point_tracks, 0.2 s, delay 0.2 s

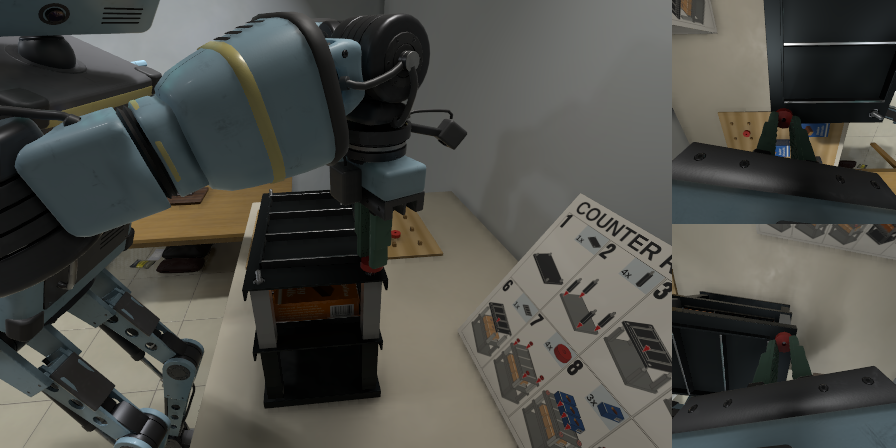R 43 32 423, 3 87 49, 46 42 -78, 17. L 18 -84 635, 3 88 48, -99 -5 14, 17. Base. Camera 1307, -2 -88 -48
0: (373.5, 152.3, 0.364)
1: (362.9, 243.1, 0.437)
2: (379.5, 258.1, 0.408)
10: (344.5, 106.3, 0.577)
11: (335.0, 175.6, 0.637)
12: (355.7, 176.2, 0.632)
base: (0.000, 0.000, 0.000)

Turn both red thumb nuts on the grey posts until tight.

0: (374.4, 157.4, 0.366)
1: (376.3, 246.4, 0.439)
2: (366.4, 262.6, 0.410)
10: (345.7, 109.6, 0.579)
11: (338.9, 175.8, 0.649)
12: (352.8, 181.5, 0.625)
